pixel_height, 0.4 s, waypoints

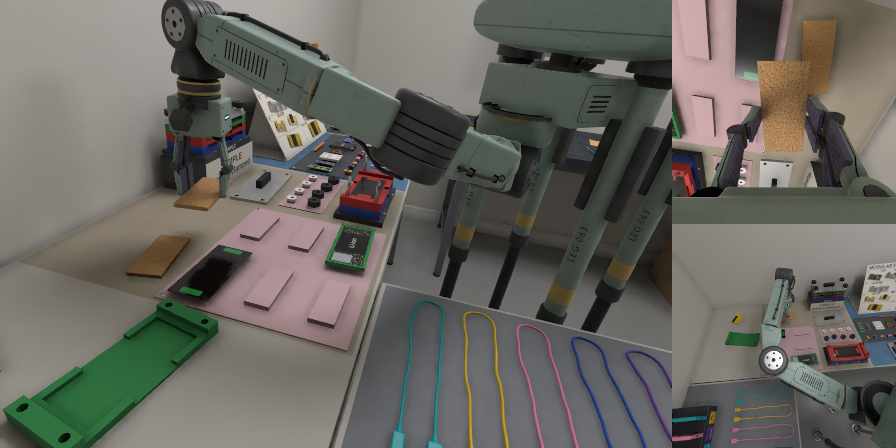R -204 265 616, -1 100 -1, -100 -1 8, 55. Base. Camera 381, 4 46 89, 100 -9 0

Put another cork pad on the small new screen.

R282166128501509499497 B500500500
